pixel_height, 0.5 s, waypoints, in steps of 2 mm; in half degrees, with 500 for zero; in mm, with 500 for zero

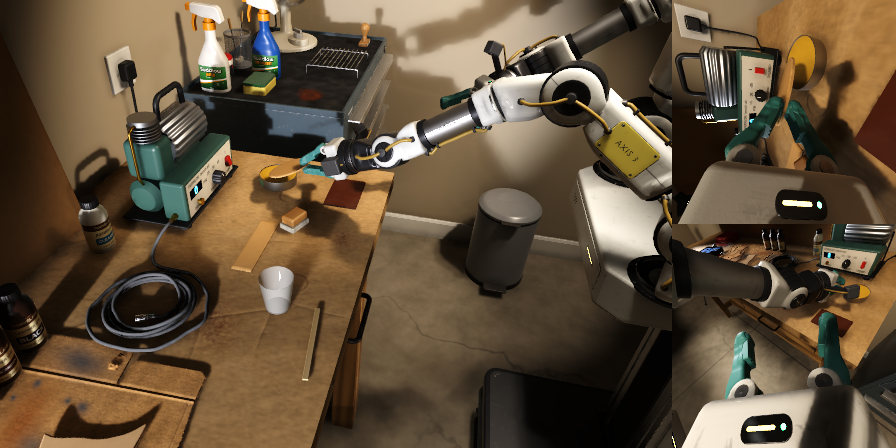R 246 395 918, -82 29 -49, -53 -10 84, 72. L -45 521 929, -82 40 40, 36 92 -18, 2. Camera 1500, 1 59 81, 100 -2 0

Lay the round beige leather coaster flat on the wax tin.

R460111553500500500500 L297153491500507498498
